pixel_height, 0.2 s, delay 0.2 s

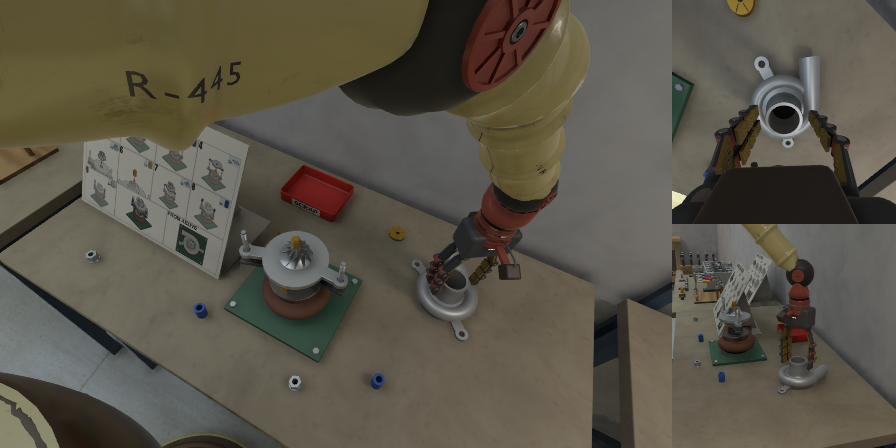R 298 596 352, 0 100 1, 99 0 15, 80. Base. Camera 672, 7 78 63, 100 -9 0

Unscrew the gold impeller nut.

R456275090500500500460 B500500500
